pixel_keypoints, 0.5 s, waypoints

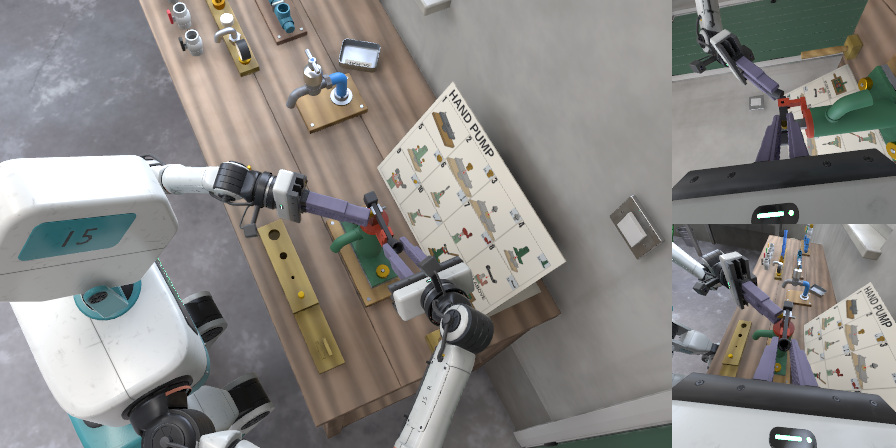R 110 45 1173, -31 -42 85, 92 -37 15, 22. L 50 -14 1215, 96 26 -9, -1 37 93, 12. Base. Camera 1375, 1 -37 -93

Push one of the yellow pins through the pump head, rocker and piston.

R587584500551541500567531499 L463464499523497509524480488 B500500500
